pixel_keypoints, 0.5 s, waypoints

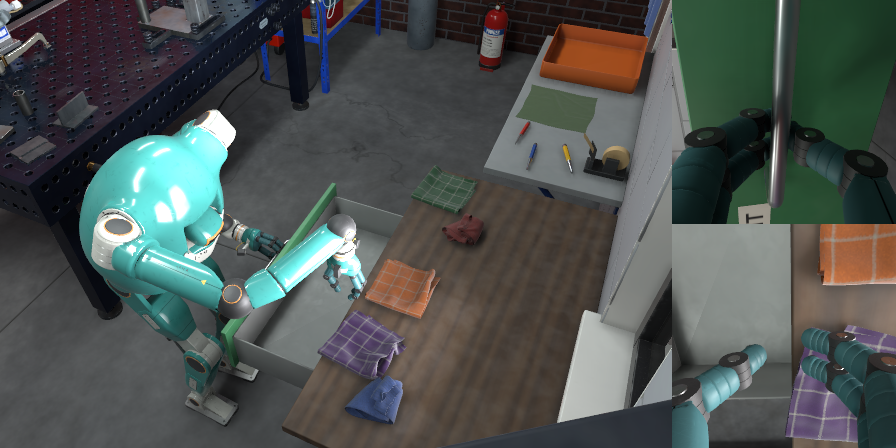R 25 178 1562, 5 71 70, 91 26 -33, 26, tips 0 -22 146, 12 21 147, -12 21 147. L -177 99 1915, 88 42 -21, -13 65 75, 0, tips 0 4 143, 12 -3 145, -12 -3 145. Base. Camera 2078, -4 -71 -70

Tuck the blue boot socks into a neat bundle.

R506553500501594499515600501t500500500i500500500m500499500 L415519500446547502446538498t500511502i500489502m500489502 B500500500
